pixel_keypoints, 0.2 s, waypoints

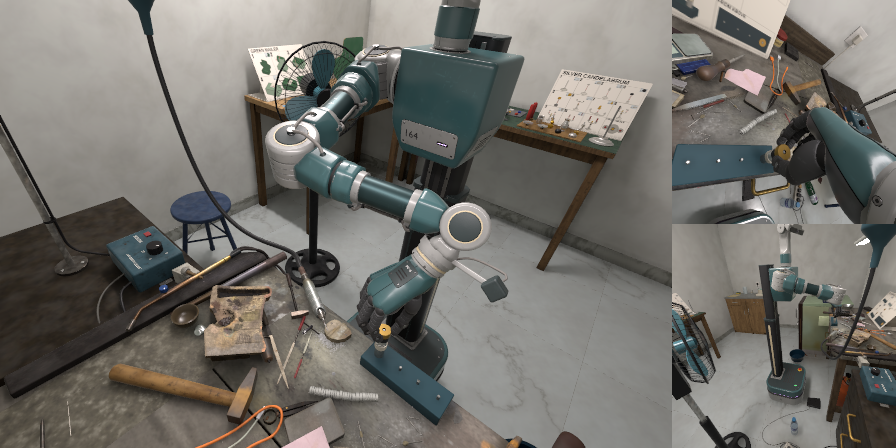R 87 183 568, -6 80 59, -95 15 -29, 17, tips 17 33 123, 21 64 125, 4 67 125, -13 61 122, -28 63 109. Base. Camera 1371, 5 -81 -58

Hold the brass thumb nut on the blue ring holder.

R560585502554658492542655516t500513496i499492498m500495499r500500500l500501500 B500500500
